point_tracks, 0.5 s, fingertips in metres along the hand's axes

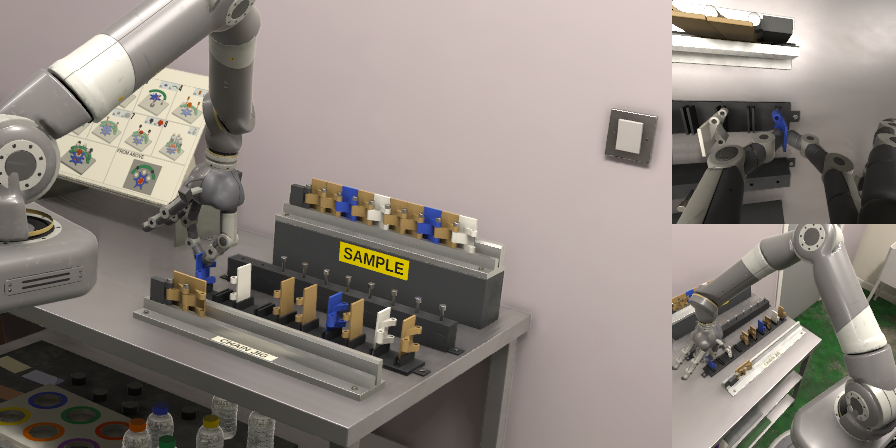R -247 51 2106, -20 91 37, -80 -37 47, 0, tips 0 -12 176, 30 121 160, 0 11 179, -30 121 160. Base. Camera 775, 8 -95 -29
0: (214.0, 191.5, 2.061)
1: (207.5, 252.0, 2.101)
2: (199.6, 247.9, 2.111)
3 thumb: (0.000, -0.012, 0.176)
4 index: (0.030, 0.121, 0.160)
5 middle: (0.000, 0.011, 0.179)
6 ring: (-0.030, 0.121, 0.160)
base: (0.000, 0.000, 0.000)

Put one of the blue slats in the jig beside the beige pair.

0: (209.6, 169.1, 2.035)
1: (203.1, 230.8, 2.075)
2: (195.8, 226.6, 2.086)
3 thumb: (0.000, 0.012, 0.164)
4 index: (0.030, 0.107, 0.170)
5 middle: (0.000, -0.024, 0.157)
6 ring: (-0.030, 0.108, 0.170)
